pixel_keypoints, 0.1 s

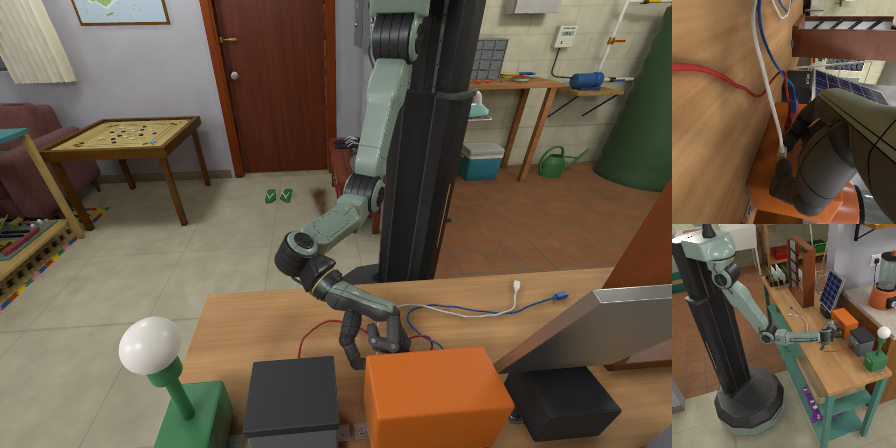R 81 257 540, 15 92 -35, 99 -16 1, 4, tips 21 39 128, 25 69 131, 8 54 78, -13 51 69. Base. Camera 557, -1 -84 -55

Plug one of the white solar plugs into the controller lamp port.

R532616495541723494551720494t502513495i502488494m500501498r500500500
